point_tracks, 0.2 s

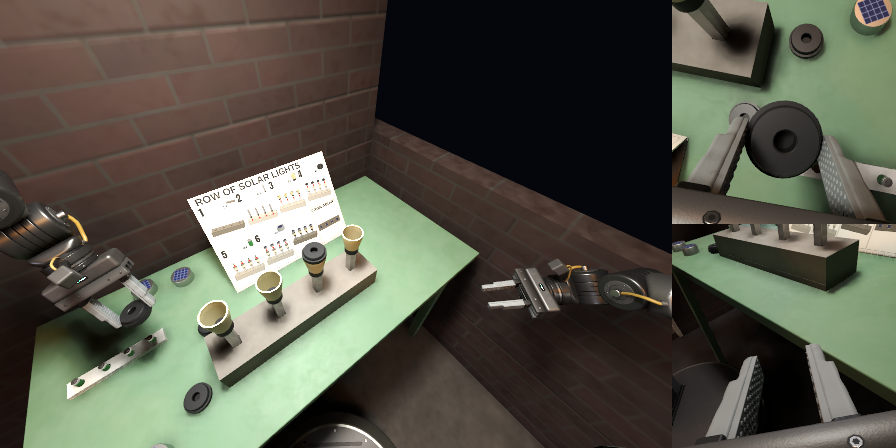R 391 184 614, -95 19 26, 2 -76 64, 35. L -412 175 491, 39 79 47, -78 56 -28, 55. Base. Camera 664, 0 -70 -71
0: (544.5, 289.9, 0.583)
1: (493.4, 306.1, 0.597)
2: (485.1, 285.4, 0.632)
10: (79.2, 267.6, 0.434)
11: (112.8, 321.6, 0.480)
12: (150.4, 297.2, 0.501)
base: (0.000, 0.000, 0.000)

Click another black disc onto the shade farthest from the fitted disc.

0: (544.5, 289.9, 0.583)
1: (493.4, 306.1, 0.597)
2: (485.0, 285.4, 0.632)
10: (103.1, 255.5, 0.416)
11: (133.4, 311.6, 0.464)
12: (167.5, 293.7, 0.478)
